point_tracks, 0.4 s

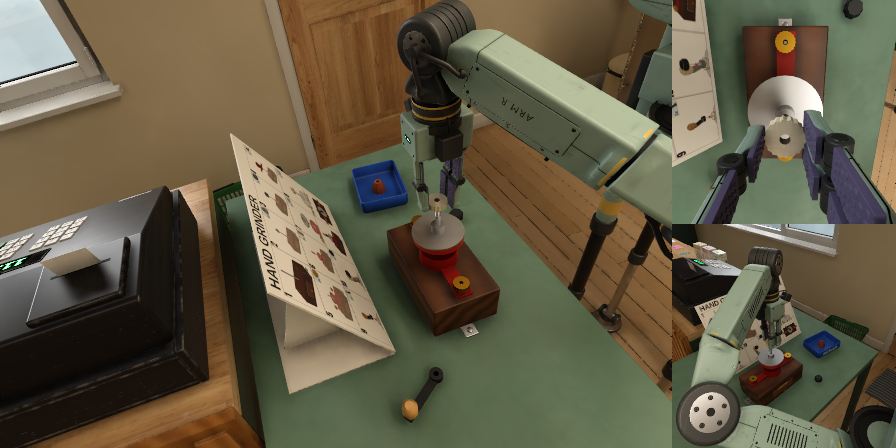R 158 -45 660, 17 71 69, 94 -31 9, 31. Base. Camera 672, -17 -70 -69
0: (435.3, 129.1, 0.577)
1: (420.5, 199.7, 0.657)
2: (450.4, 189.7, 0.662)
base: (0.000, 0.000, 0.000)

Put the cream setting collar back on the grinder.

0: (435.2, 133.5, 0.580)
1: (429.9, 200.2, 0.662)
2: (441.7, 196.2, 0.664)
